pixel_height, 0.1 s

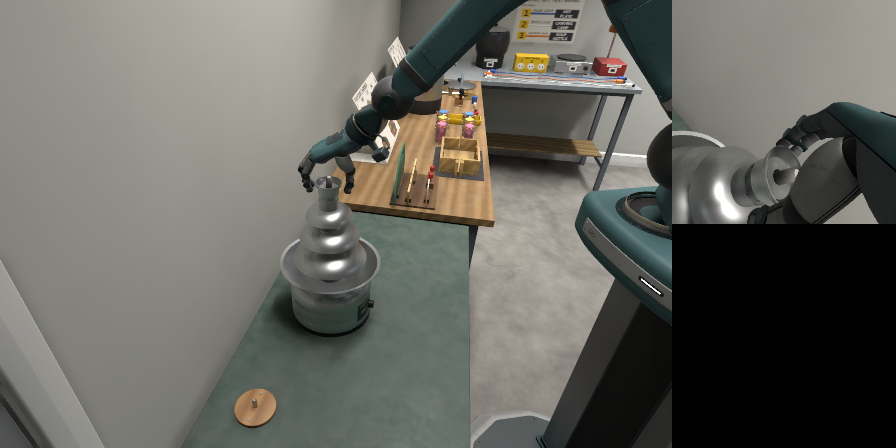R -19 429 799, -1 98 20, -99 -5 16, 64, tips 15 7 124, 24 86 125, 7 86 125. Base. Camera 785, 0 55 84, 100 1 0

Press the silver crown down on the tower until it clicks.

R327179371500500500501t500500500i500501500m500500500 B500500500
